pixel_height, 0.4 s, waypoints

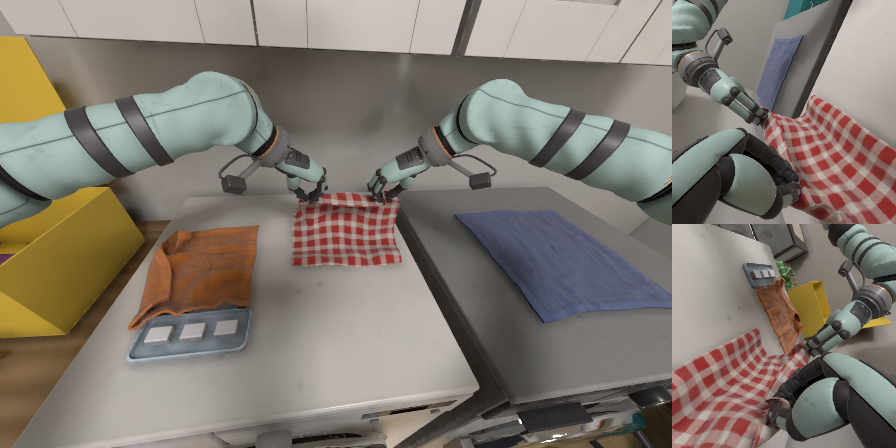R 110 242 387, -5 92 38, -99 0 -12, 0, tips 13 37 102, 17 50 104, 4 48 104. L -46 241 374, -5 92 38, -99 0 -14, 0, tips 14 -36 102, 18 -47 105, 4 -47 105. Base. Head -8 22. Camera 473, 3 63 77, 100 -4 0

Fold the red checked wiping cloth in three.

R392206242490499499500t501509496i500493498m500498499 L305207242490501499500t500491497i499510496m500503499 B500500500
